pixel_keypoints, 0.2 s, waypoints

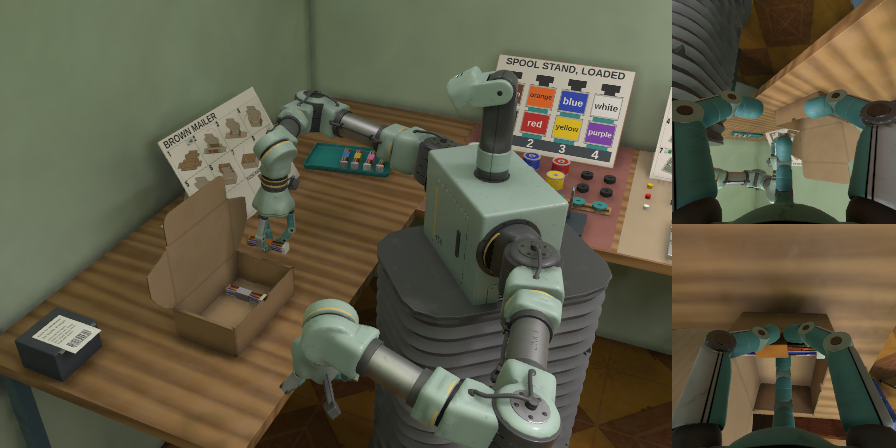R -149 42 1622, -8 84 54, 53 49 -69, 16, tips 0 -14 144, 9 3 144, -22 11 146. L -38 246 1191, -13 39 91, -74 58 -35, 45, tips 0 31 133, 27 -15 132, -26 -15 133. Base. Camera 1817, -1 -84 -54

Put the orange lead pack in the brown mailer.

R406506452404570451409578457t500502499i486503494m521492490 L484687500462731499492692501t500500499i501499501m499500499 B500500500
